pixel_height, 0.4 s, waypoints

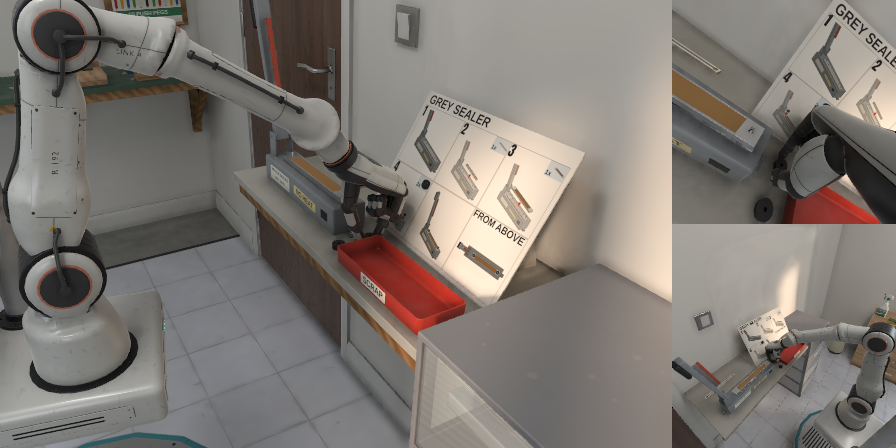R 69 567 1043, 0 100 2, 88 -1 47, 11, tips 21 43 176, 22 86 178, 9 64 89, -15 61 79, -32 60 72. Base. Camera 592, 0 47 88, 100 0 0

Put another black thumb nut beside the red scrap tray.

R369231023500501500504t500497500i500503500m500500500r500500500l501500500 B500500500
